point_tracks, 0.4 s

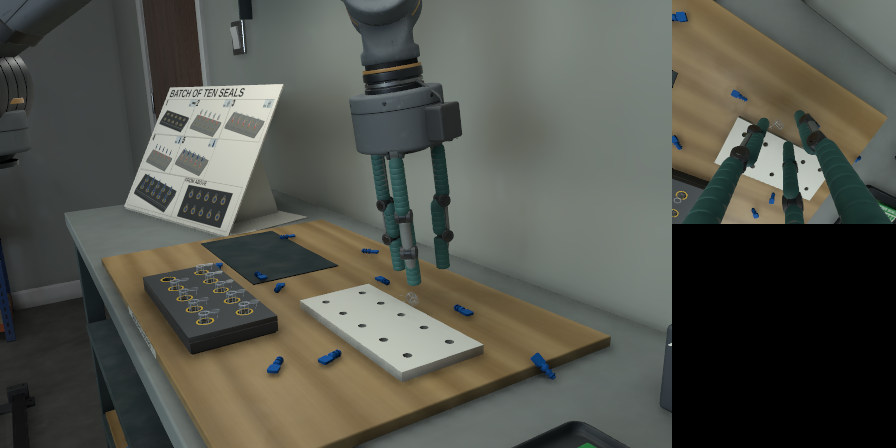R 95 45 676, 16 95 27, 96 -21 16, 44. Base. Camera 278, -4 -97 -25
0: (403.3, 160.4, 0.643)
1: (390.5, 267.5, 0.671)
2: (442.6, 255.2, 0.681)
base: (0.000, 0.000, 0.000)

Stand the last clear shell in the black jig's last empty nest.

0: (404.1, 176.1, 0.648)
1: (391.7, 281.8, 0.676)
2: (444.0, 269.6, 0.684)
